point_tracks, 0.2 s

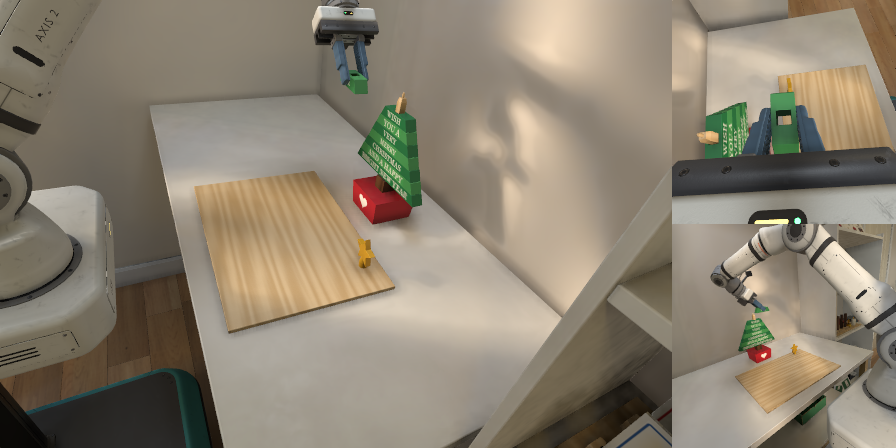R 34 -270 696, 18 98 -8, -93 14 -33, 25. Base. Camera 529, 9 -79 -61
0: (341.7, 13.8, 0.705)
1: (364.6, 75.3, 0.703)
2: (341.8, 75.7, 0.688)
base: (0.000, 0.000, 0.000)

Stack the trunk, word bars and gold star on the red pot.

0: (352.8, 9.3, 0.706)
1: (372.8, 70.5, 0.703)
2: (362.7, 70.9, 0.695)
